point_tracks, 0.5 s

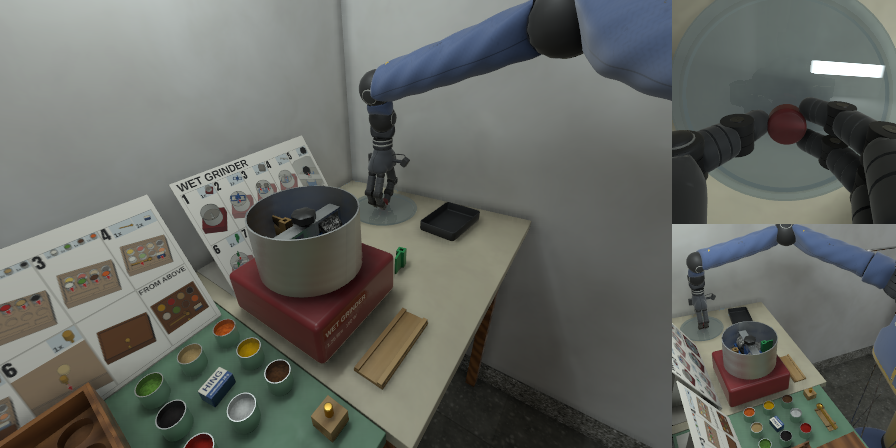R 157 -80 1024, 9 85 51, -63 45 -64, 23, tips 0 -23 176, 15 22 178, -15 22 178. Base. Camera 1303, -9 -86 -51
0: (381.9, 164.5, 0.962)
1: (385.7, 196.4, 1.037)
2: (378.8, 201.6, 1.010)
3: (0.000, -0.023, 0.176)
4: (0.015, 0.022, 0.178)
5: (-0.015, 0.022, 0.178)
base: (0.000, 0.000, 0.000)

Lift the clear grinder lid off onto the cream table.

0: (382.1, 165.5, 0.964)
1: (386.6, 196.6, 1.042)
2: (378.1, 203.0, 1.008)
3: (0.000, -0.029, 0.176)
4: (0.015, 0.028, 0.178)
5: (-0.015, 0.028, 0.178)
